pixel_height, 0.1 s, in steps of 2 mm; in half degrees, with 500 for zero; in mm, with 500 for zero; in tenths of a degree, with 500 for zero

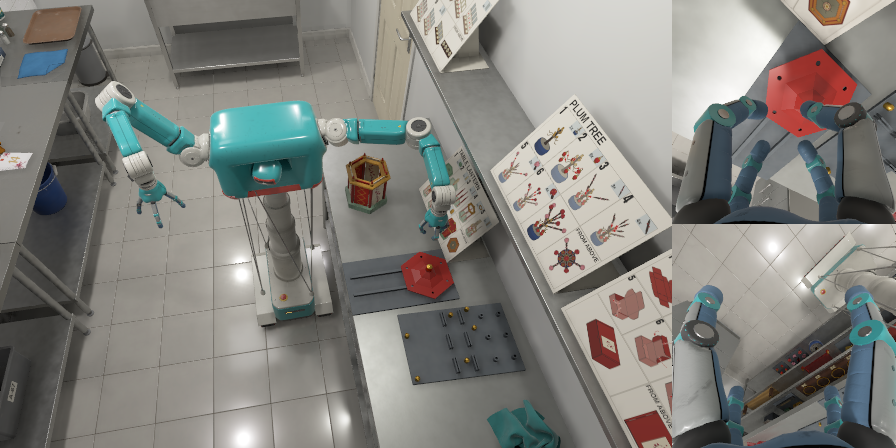R -597 1168 915, 0 100 0, 98 0 19, 126, tips 0 -73 123, 72 0 123, 0 72 123, -72 0 123. L 374 1367 961, 0 100 0, 100 0 6, 44, tips 0 29 123, 28 0 123, 0 -29 123, -29 0 123. Base. Camera 2451, 0 81 59, 100 0 0

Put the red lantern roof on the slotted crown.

R160207642500500500500 L431230542500500500499t500500500i500500500m500500500r500500500 B536500500
